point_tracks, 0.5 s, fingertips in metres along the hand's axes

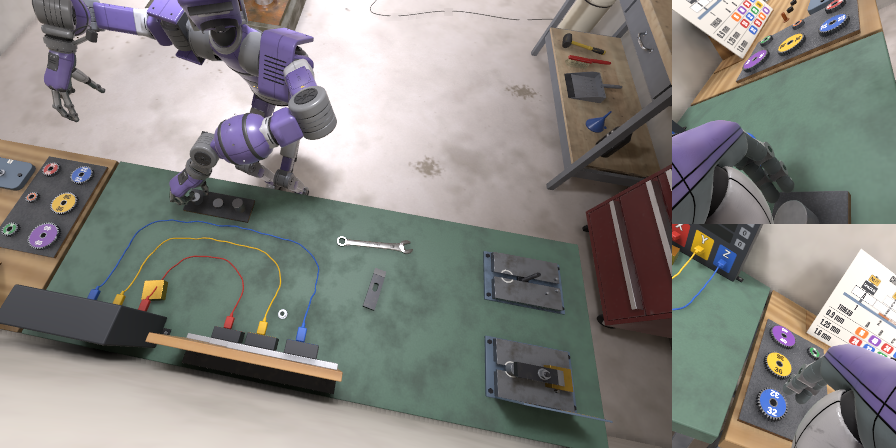R -725 -352 881, -4 40 91, -39 84 -39, 96, tips 15 -12 123, 23 106 124, 6 106 125, -10 40 66. L -437 -87 936, -4 40 91, 93 -33 19, 48, tips 15 -15 124, 24 -78 125, 6 -79 125, -10 -40 66. Base. Camera 878, 4 -40 -91
0: (52.4, 65.8, 0.772)
1: (99.7, 88.7, 0.904)
2: (71.6, 116.0, 0.859)
3 thumb: (0.015, -0.012, 0.123)
4 index: (0.023, 0.106, 0.124)
5 middle: (0.006, 0.106, 0.125)
6 ring: (-0.010, 0.040, 0.066)
10: (176.4, 173.5, 0.826)
11: (204.6, 191.5, 0.942)
12: (182.3, 198.4, 0.929)
13 thumb: (0.015, -0.015, 0.124)
14 index: (0.024, -0.078, 0.125)
15 middle: (0.006, -0.079, 0.125)
16 ring: (-0.010, -0.040, 0.066)
base: (0.000, 0.000, 0.000)

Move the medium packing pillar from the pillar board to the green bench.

0: (52.3, 65.6, 0.771)
1: (99.6, 88.6, 0.903)
2: (71.5, 115.8, 0.859)
5 middle: (0.005, 0.106, 0.125)
6 ring: (-0.010, 0.040, 0.067)
10: (178.1, 175.4, 0.836)
11: (205.0, 193.4, 0.952)
12: (184.3, 199.9, 0.939)
13 thumb: (0.015, -0.018, 0.124)
14 index: (0.024, -0.075, 0.125)
15 middle: (0.006, -0.076, 0.125)
16 ring: (-0.010, -0.039, 0.066)
